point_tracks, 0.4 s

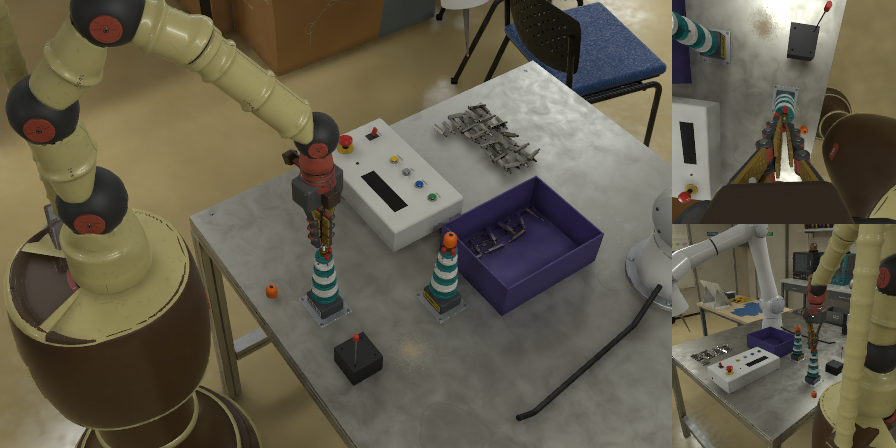R -34 26 1695, 0 66 75, -73 52 -45, 6. Base. Camera 1498, -1 -67 -74
0: (317.0, 195.2, 1.604)
1: (322.9, 232.6, 1.700)
2: (313.5, 239.3, 1.689)
base: (0.000, 0.000, 0.000)

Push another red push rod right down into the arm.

0: (317.0, 196.8, 1.608)
1: (326.1, 231.8, 1.708)
2: (310.3, 243.1, 1.689)
